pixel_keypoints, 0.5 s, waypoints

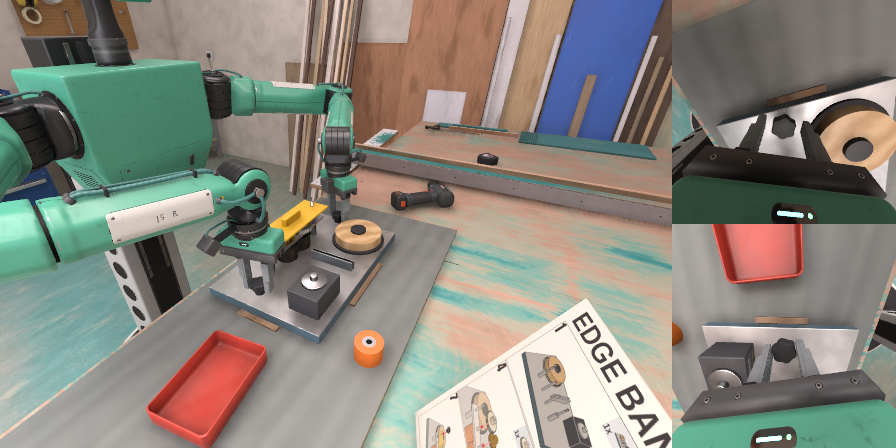R -151 115 639, 0 86 51, -96 -15 25, 34. L 7 -32 938, 1 86 51, 57 42 -71, 51. Base. Camera 1317, -1 -86 -51

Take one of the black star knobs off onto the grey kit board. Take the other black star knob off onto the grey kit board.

R416527523427604528419601515 L501423500 B500500500
